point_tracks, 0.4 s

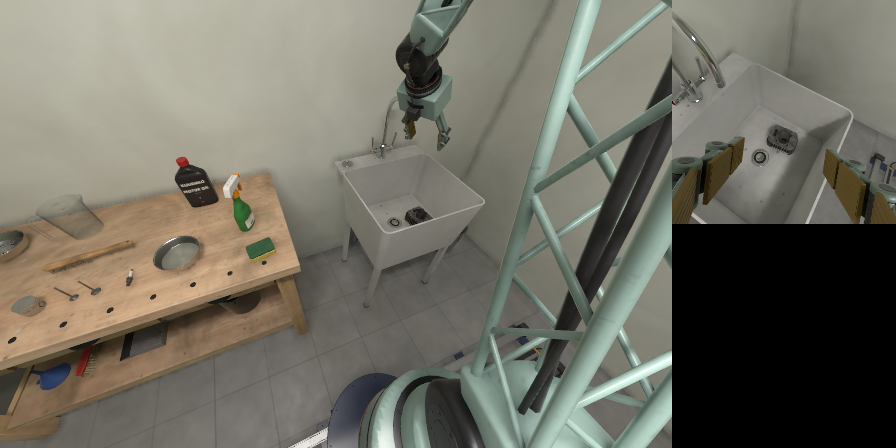R 321 -306 800, 39 26 89, 71 52 -47, 104. Base. Camera 1584, 0 -67 -74
0: (423.8, 114.0, 0.694)
1: (409.9, 131.4, 0.829)
2: (441.2, 143.5, 0.771)
base: (0.000, 0.000, 0.000)

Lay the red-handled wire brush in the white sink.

0: (423.4, 114.1, 0.694)
1: (409.7, 131.5, 0.829)
2: (441.0, 143.5, 0.771)
base: (-0.020, 0.062, 0.137)
